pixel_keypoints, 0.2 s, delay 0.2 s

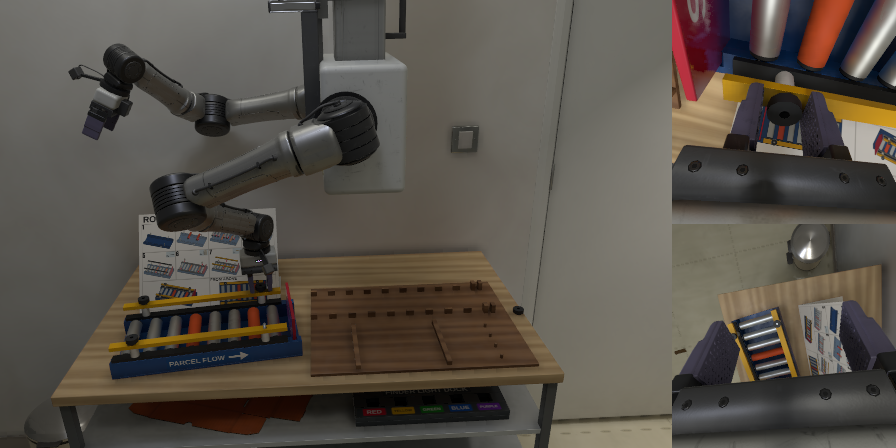R -583 -237 1349, -48 82 31, -3 -37 93, 94. L -205 167 1487, 3 93 37, -98 11 -19, 37. Base. Camera 810, -3 -93 -37

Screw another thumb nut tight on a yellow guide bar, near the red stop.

R281290500 L421531500418597488430584512 B500500500
